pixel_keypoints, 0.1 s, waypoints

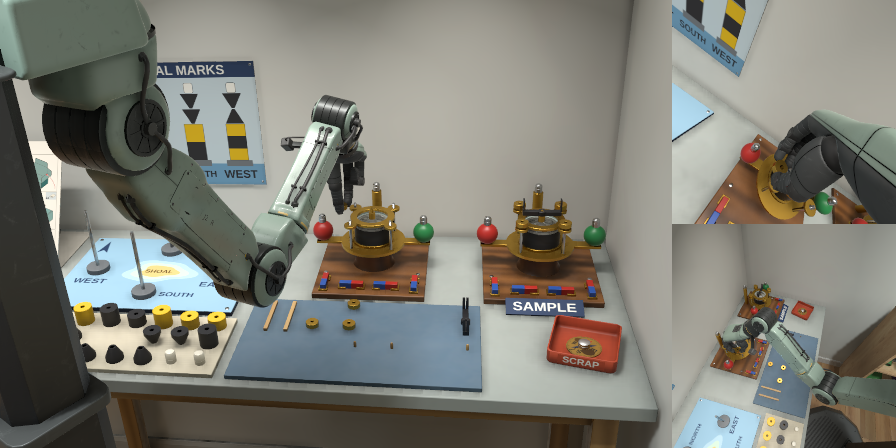R 10 -46 1615, 5 89 45, 15 -45 88, 17, tips 20 38 148, 31 74 150, 7 73 149, -13 50 68. Base. Camera 878, -6 -89 -46

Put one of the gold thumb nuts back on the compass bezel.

R513364532515445536516439528t501509498i499495499m500496498r500502499 B500500500
